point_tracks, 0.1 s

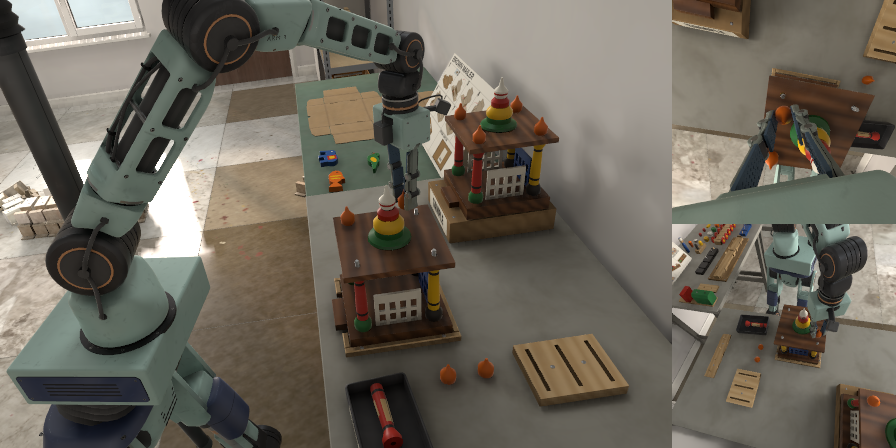R 135 -57 1012, 11 82 55, 51 43 -74, 27. Base. Camera 765, -10 -83 -55
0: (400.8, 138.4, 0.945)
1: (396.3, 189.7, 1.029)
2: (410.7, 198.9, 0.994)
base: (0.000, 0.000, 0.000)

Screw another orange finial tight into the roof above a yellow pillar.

0: (403.1, 138.8, 0.947)
1: (399.8, 190.9, 1.028)
2: (411.3, 198.3, 1.000)
